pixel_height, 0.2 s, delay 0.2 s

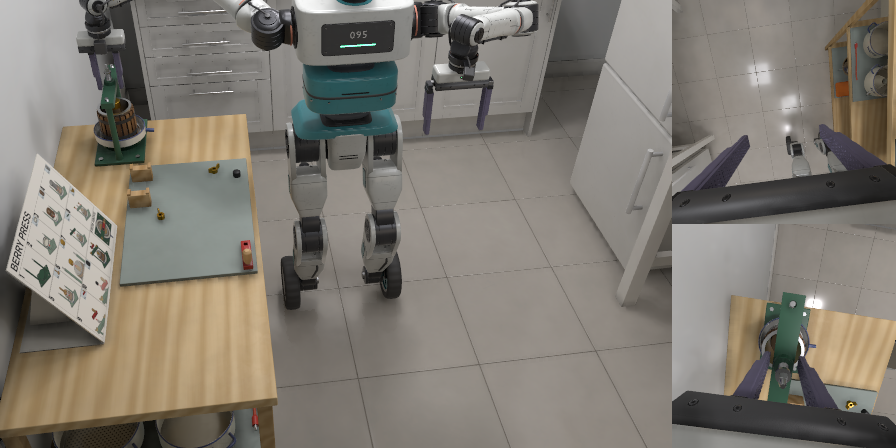R -659 1140 1929, 0 100 0, 99 0 16, 50. L 309 1020 1544, 0 100 0, -99 0 -16, 128. Base. Camera 1354, 1 66 75, 100 -1 0

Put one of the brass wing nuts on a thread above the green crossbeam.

R109081222500500500500 L452125335 B500500500
